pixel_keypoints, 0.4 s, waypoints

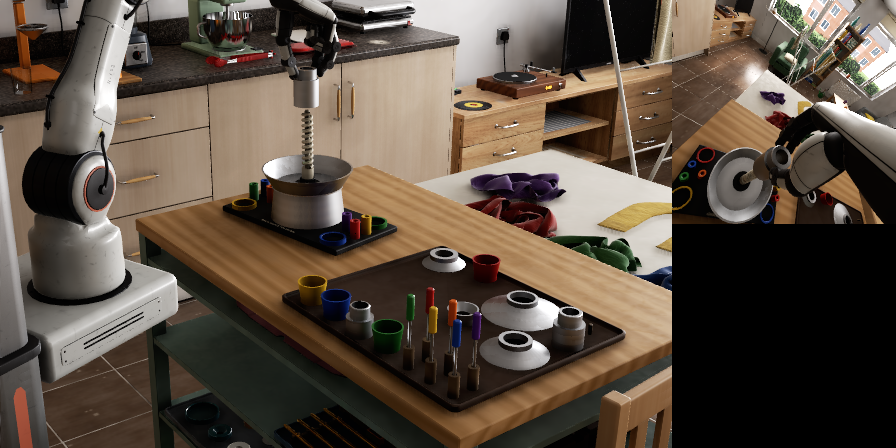R -66 -339 2117, 1 92 38, 84 -22 50, 37, tips 22 38 176, 34 97 178, 8 96 177, -14 61 79, -31 60 73. Base. Camera 1703, 0 -93 -37

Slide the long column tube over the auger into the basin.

R468189501461274502478270499t501518495i498488497m500493498r500500500l501500500 B500500500
